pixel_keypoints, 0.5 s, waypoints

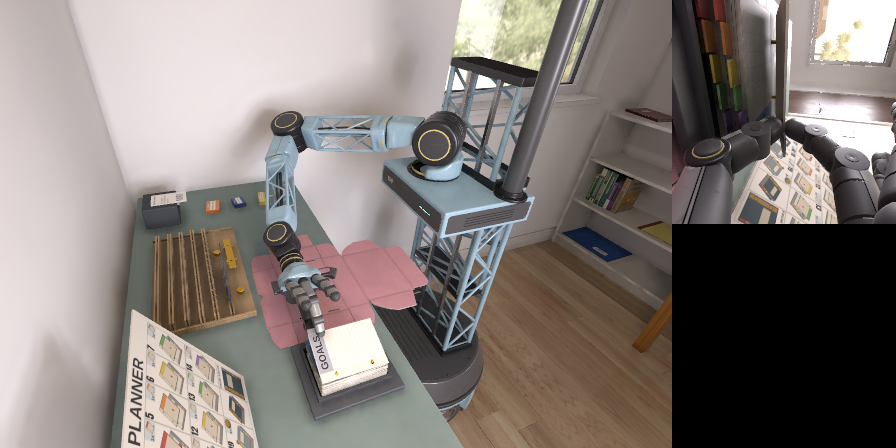R -39 229 793, 38 66 -65, 8 -72 -69, 0, tips 0 -13 176, 30 110 168, 0 10 178, -30 109 168. Base. Camera 717, 3 -84 -55

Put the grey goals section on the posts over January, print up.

R463585508480652511481642506t500499500i500495504m500502500r500495504
